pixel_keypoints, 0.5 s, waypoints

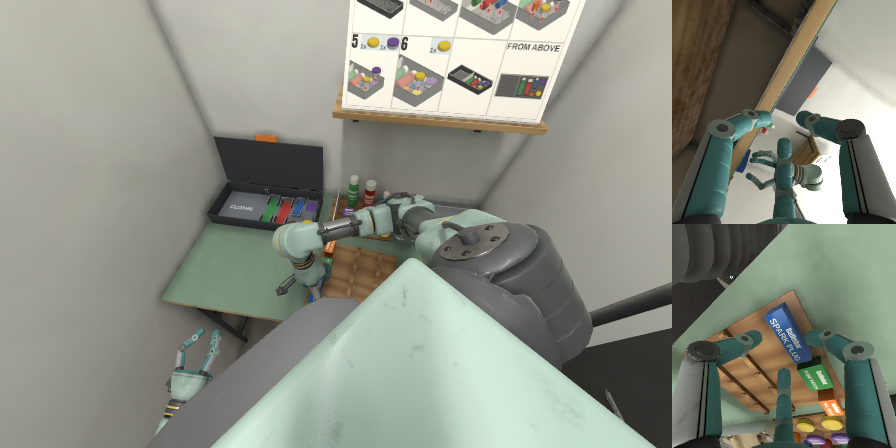R -58 190 715, 17 64 75, -26 -70 66, 57, tips 0 -37 146, 31 18 147, -31 18 147. L -362 320 670, 12 -78 61, -87 -38 -32, 33, tips 0 25 147, 21 -12 147, -22 -12 147. Base. Head -42 52. Camera 1538, 0 -61 -79

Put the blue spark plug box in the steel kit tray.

R472569535485616528479579534t500500500i501500500m499500500 L353740500362660498386668502t500500500i500500500m500500500 B500500500
